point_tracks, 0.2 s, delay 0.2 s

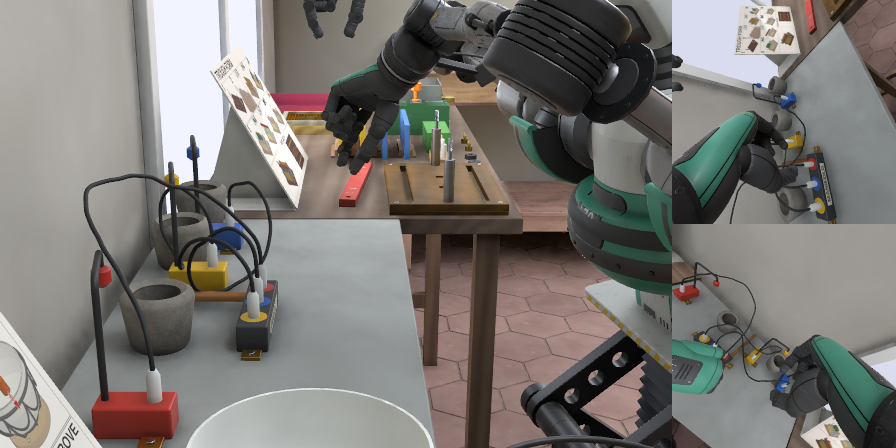R -3 -271 1248, 0 95 31, -98 6 -17, 16, tips 15 25 124, 16 68 126, 6 44 74, -10 41 66, -21 39 60. L 18 -84 1190, -39 91 12, 37 28 -89, 15, tips 15 -26 124, 15 -68 125, 6 -44 74, -10 -40 66, -21 -39 59. Base. Camera 1343, -1 -95 -30
0: (332.3, -64.0, 1.211)
1: (345.3, 26.7, 1.251)
2: (319.9, 27.2, 1.245)
3: (0.015, 0.025, 0.124)
4: (0.016, 0.068, 0.126)
5: (0.006, 0.044, 0.074)
6: (-0.010, 0.041, 0.066)
7: (-0.021, 0.039, 0.060)
10: (384.6, 74.3, 1.175)
11: (354.0, 162.2, 1.174)
12: (343.7, 156.5, 1.205)
13: (0.015, -0.026, 0.124)
14: (0.015, -0.068, 0.125)
15: (0.006, -0.044, 0.074)
16: (-0.010, -0.040, 0.066)
17: (-0.021, -0.039, 0.059)
base: (0.000, 0.000, 0.000)

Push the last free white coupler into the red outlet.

done
